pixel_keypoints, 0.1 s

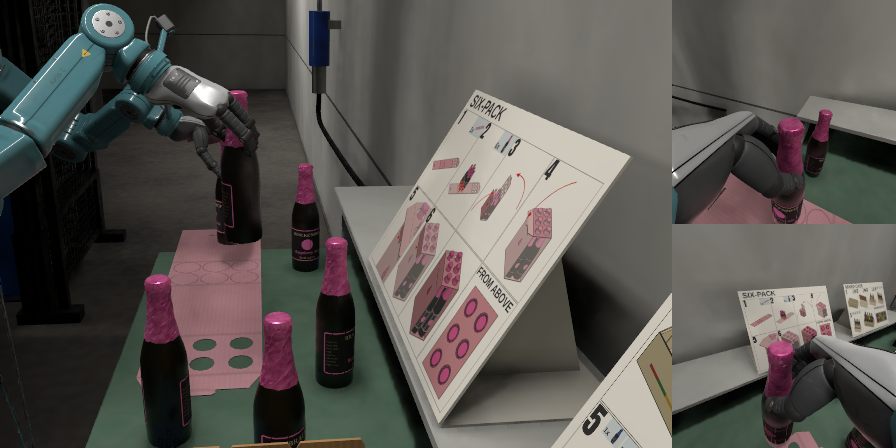R -141 -122 948, 41 58 71, 75 23 -62, 34, tips 15 22 124, 21 69 125, 3 73 126. L -217 -112 1326, 51 84 -17, -65 25 -72, 33, tips 15 -21 124, 21 -68 125, 4 -71 125. Base. Camera 540, 2 -94 -33

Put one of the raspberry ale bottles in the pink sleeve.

R355281499393368494411375504t504529491i499482495m501489497 L361345512382419516396414508t504470491i499519494m501511497 B500500500
